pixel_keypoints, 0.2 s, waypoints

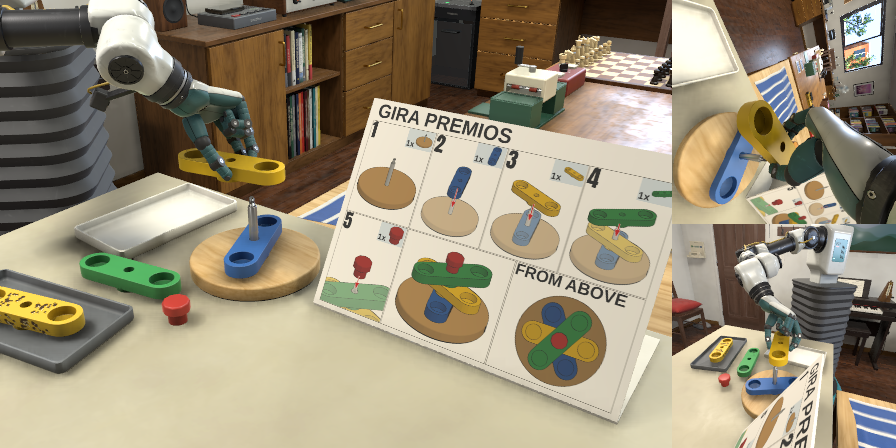R -148 -89 1035, 47 86 20, 39 -40 83, 44, tips 15 17 124, 24 77 126, 6 76 125, -10 43 56, -22 42 50. Base. Camera 544, 0 -90 -44

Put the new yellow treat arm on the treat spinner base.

R383308496403430491428415474t501524495i499488498m500487497r500500500l501499501 B500500500
